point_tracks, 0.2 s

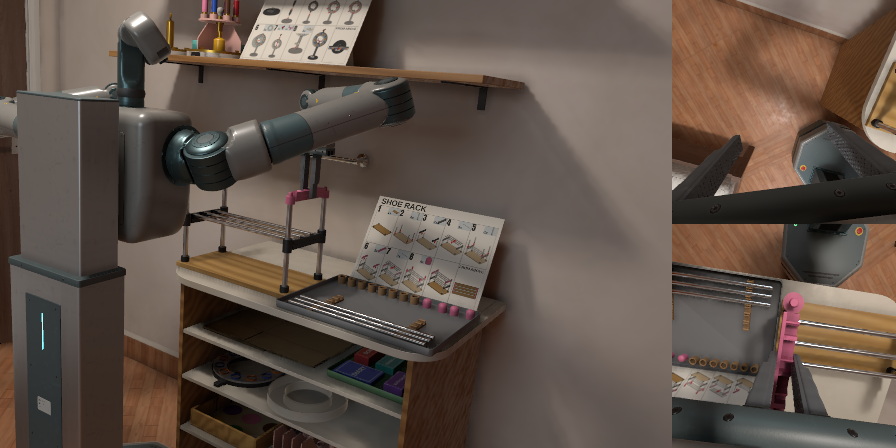R -80 -88 1752, -9 97 22, -84 -19 52, 22. L -730 -166 2012, -9 97 22, 99 11 -11, 128. Base. Camera 602, 8 -97 -22
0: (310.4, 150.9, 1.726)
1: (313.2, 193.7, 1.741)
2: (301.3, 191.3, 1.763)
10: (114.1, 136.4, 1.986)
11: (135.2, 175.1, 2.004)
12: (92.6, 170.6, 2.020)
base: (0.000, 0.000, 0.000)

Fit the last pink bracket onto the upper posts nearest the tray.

0: (310.6, 151.5, 1.726)
1: (315.3, 194.8, 1.737)
2: (299.4, 191.5, 1.766)
10: (114.2, 136.4, 1.986)
11: (135.3, 175.1, 2.005)
12: (92.8, 170.6, 2.020)
